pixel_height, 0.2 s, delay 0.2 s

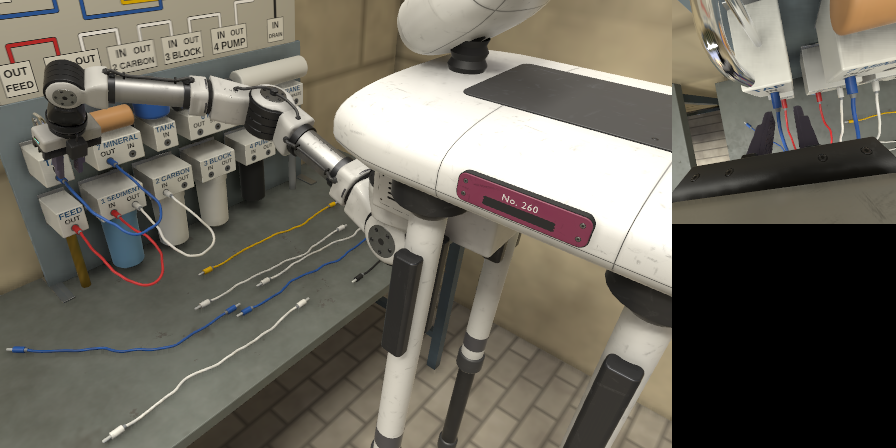R -537 493 929, -33 90 29, 66 0 75, 28. Base. Camera 855, 2 55 83, 100 -3 0

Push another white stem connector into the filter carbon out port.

R122152370499473499500 B500500500
